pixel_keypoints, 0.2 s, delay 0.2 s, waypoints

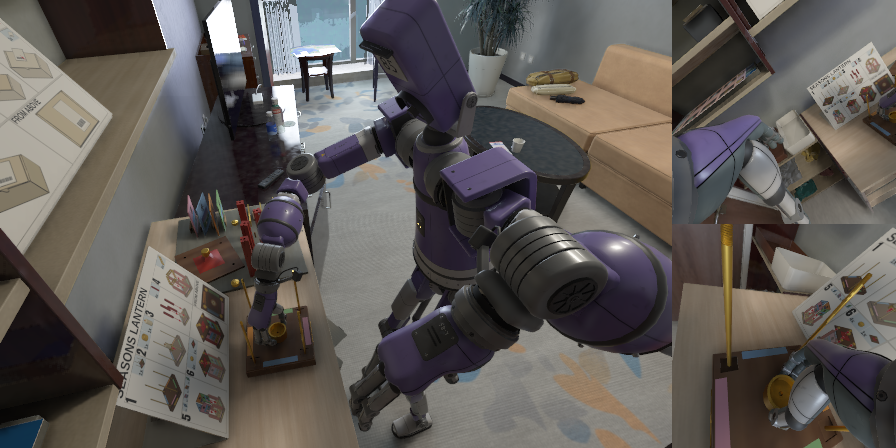R -161 292 981, 25 67 70, -50 71 -50, 41, tips 15 19 124, 24 75 125, 6 74 125, -10 41 59. L 85 197 434, 4 77 63, 97 -17 15, 96, tips 15 12 123, 21 -106 124, 4 -106 125, -13 -107 122. Base. Camera 893, -4 -77 -63

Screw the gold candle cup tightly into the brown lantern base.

R424613519449654484432661516t502515497i499493499m500494499r500501497 L580655499614724499524760500 B500500500
